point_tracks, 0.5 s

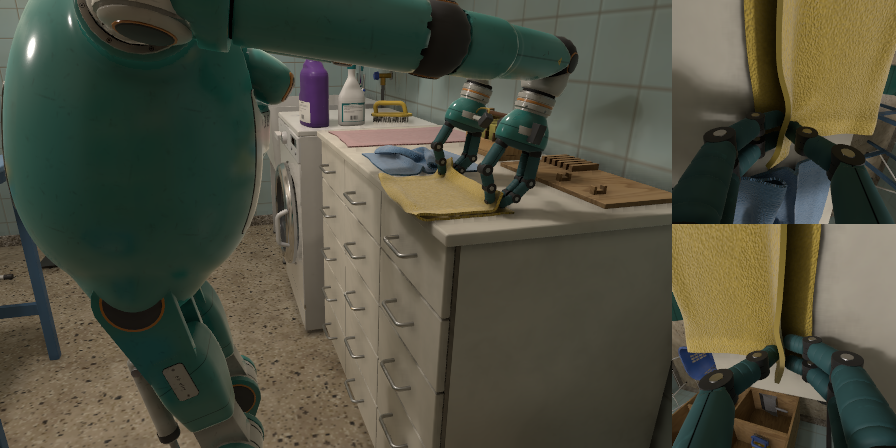R 278 -48 852, -29 92 26, 93 22 28, 2, tips 0 -12 146, 12 7 146, -12 7 146. L 234 -117 1044, -31 92 25, -93 -23 -29, 0, tips 0 8 146, 12 -8 146, -12 -8 146. Base. Camera 1133, -1 -94 -34
0: (523.7, 127.8, 0.821)
1: (491.1, 193.9, 0.849)
2: (502.0, 196.9, 0.855)
3: (0.000, -0.012, 0.146)
4: (0.012, 0.007, 0.146)
5: (-0.012, 0.007, 0.146)
10: (467.3, 112.5, 1.014)
11: (441.6, 166.4, 1.041)
12: (449.8, 169.0, 1.047)
13: (0.000, 0.008, 0.146)
14: (0.012, -0.008, 0.146)
15: (-0.012, -0.008, 0.146)
base: (0.000, 0.000, 0.000)

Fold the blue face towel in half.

0: (523.7, 127.8, 0.821)
1: (483.0, 191.6, 0.844)
2: (509.9, 199.0, 0.860)
3: (0.000, -0.026, 0.146)
4: (0.012, 0.026, 0.146)
5: (-0.012, 0.026, 0.146)
10: (467.3, 112.5, 1.014)
11: (434.4, 164.2, 1.036)
12: (456.9, 171.2, 1.052)
13: (0.000, 0.027, 0.145)
14: (0.012, -0.026, 0.146)
15: (-0.012, -0.026, 0.146)
